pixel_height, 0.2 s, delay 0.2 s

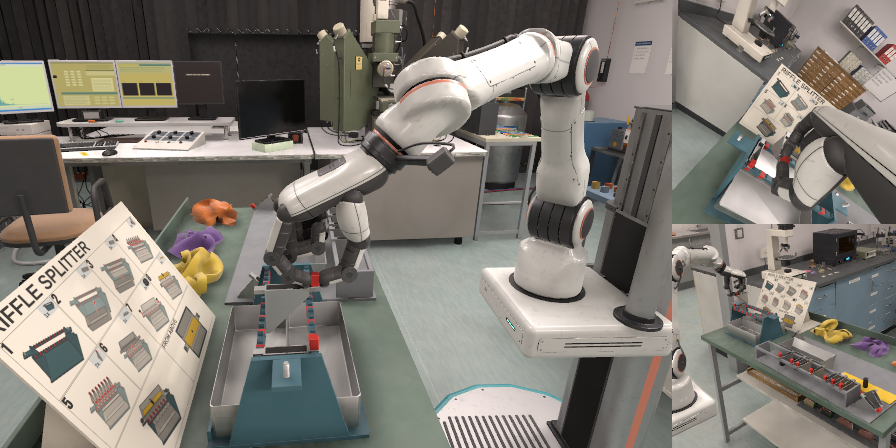R -31 288 533, -8 100 0, -99 -8 -9, 0, tips 25 51 154, 27 78 157, 9 64 89, -14 61 79, -31 59 72. Base. Camera 509, 0 35 94, 100 -1 0

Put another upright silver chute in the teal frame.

R313287218502504500501t502508497i502491496m500500500r499500500l501500501 B500500500
